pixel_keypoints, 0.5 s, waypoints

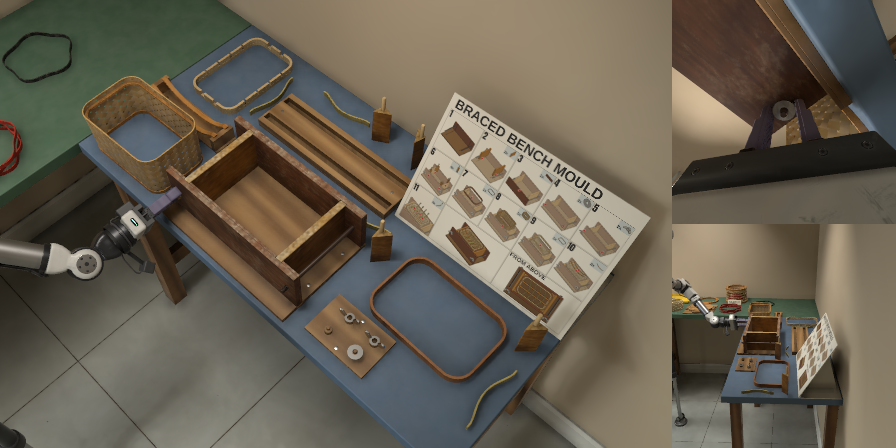R -339 -58 1466, 69 -61 38, -35 18 92, 31. Base. Camera 1264, -1 -54 -84

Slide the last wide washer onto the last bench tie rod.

R287513497336455493332466503 B500500500
